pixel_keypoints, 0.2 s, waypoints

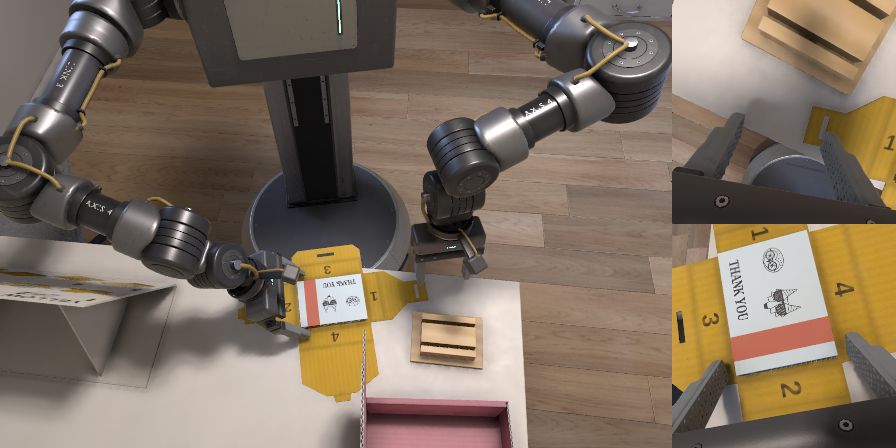R -65 140 957, 55 38 74, 11 85 -52, 106. L 188 88 939, 8 66 75, -99 13 -1, 70. Base. Camera 905, -5 -51 -86

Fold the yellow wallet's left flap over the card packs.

R419588505460570505466667505 L611507500 B500500500
